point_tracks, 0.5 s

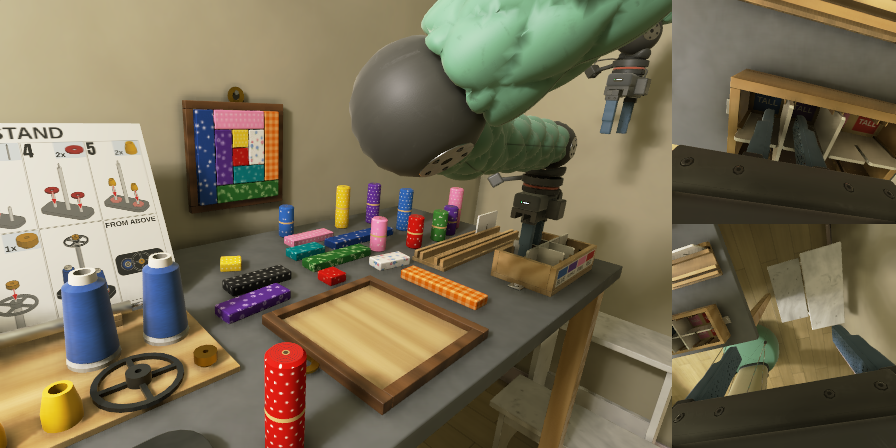R 669 -229 958, -5 96 29, 76 -15 63, 110. L 381 55 791, -5 96 29, 75 -16 64, 24. Base. Camera 317, 5 -96 -29
0: (626.5, 74.5, 0.923)
1: (604.5, 127.6, 0.917)
2: (621.8, 127.6, 0.999)
10: (538.7, 191.3, 0.757)
11: (531.8, 248.3, 0.806)
12: (522.0, 252.8, 0.777)
base: (0.000, 0.000, 0.000)

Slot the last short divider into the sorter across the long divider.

0: (626.7, 74.4, 0.923)
1: (604.6, 127.6, 0.917)
2: (622.0, 127.5, 0.999)
10: (545.2, 152.0, 0.741)
11: (538.3, 212.5, 0.790)
12: (527.3, 215.6, 0.764)
